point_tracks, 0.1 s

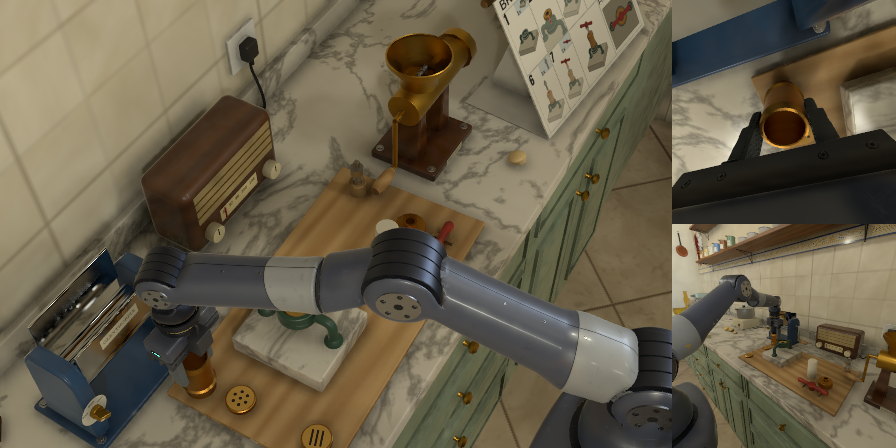R -220 216 1424, 6 64 76, 54 -66 52, 50. Base. Camera 1296, -5 -64 -77
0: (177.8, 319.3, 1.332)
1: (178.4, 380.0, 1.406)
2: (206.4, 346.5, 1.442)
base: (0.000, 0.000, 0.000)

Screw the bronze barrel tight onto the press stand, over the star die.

0: (176.7, 316.6, 1.327)
1: (179.5, 375.3, 1.403)
2: (203.6, 346.5, 1.434)
base: (0.000, 0.000, 0.001)
